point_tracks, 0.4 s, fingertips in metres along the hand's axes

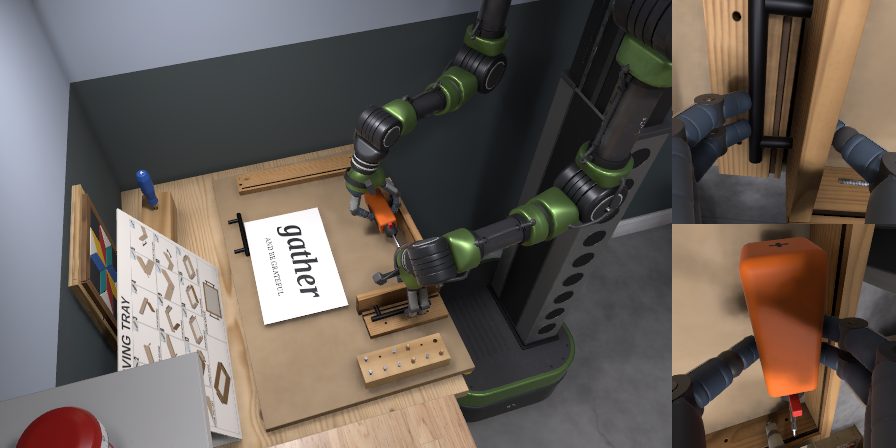R 104 -30 1334, 35 62 70, 89 -45 -4, 35, tips 0 -24 143, 12 28 147, -12 29 147. L 156 160 1228, 2 65 76, -30 -72 62, 45, tips 0 31 145, 12 -31 146, -12 -31 146. Base. Camera 1951, -3 -64 -77
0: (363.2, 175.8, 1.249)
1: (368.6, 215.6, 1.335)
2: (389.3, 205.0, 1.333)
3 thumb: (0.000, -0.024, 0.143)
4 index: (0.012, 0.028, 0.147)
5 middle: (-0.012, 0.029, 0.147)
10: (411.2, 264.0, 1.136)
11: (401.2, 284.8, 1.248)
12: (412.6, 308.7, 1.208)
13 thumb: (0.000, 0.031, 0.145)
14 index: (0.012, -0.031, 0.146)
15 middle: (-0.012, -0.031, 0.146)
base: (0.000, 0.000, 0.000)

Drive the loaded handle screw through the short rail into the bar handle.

0: (363.2, 187.8, 1.275)
1: (371.1, 224.8, 1.360)
2: (386.0, 217.2, 1.358)
3 thumb: (0.000, 0.010, 0.126)
4 index: (0.012, -0.004, 0.134)
5 middle: (-0.012, -0.003, 0.135)
10: (411.2, 265.9, 1.140)
11: (402.5, 288.6, 1.248)
12: (411.2, 307.1, 1.217)
13 thumb: (0.000, 0.002, 0.134)
14 index: (0.012, -0.006, 0.138)
15 middle: (-0.012, -0.007, 0.139)
